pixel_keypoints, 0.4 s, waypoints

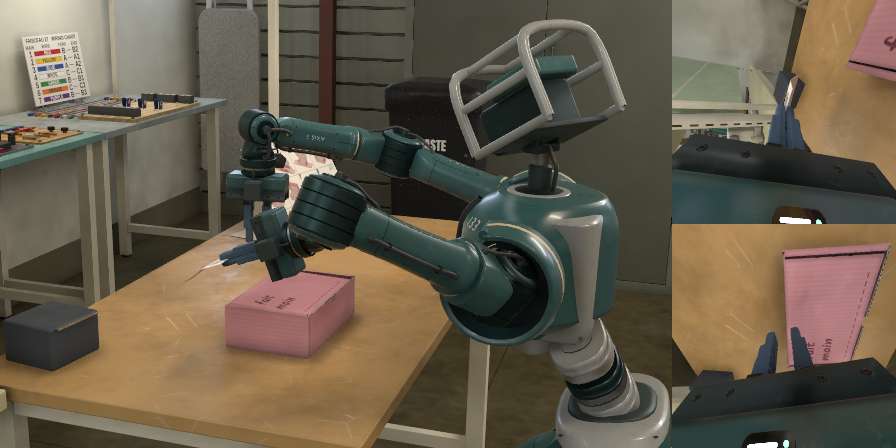R -149 23 1843, -3 97 24, 99 7 -16, 20. L -179 57 1626, -88 26 40, 33 94 12, 0. Base. Camera 660, 1 -97 -25

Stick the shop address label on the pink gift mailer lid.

R422424500411515500431517500 L497515529438547530434527529 B500500500
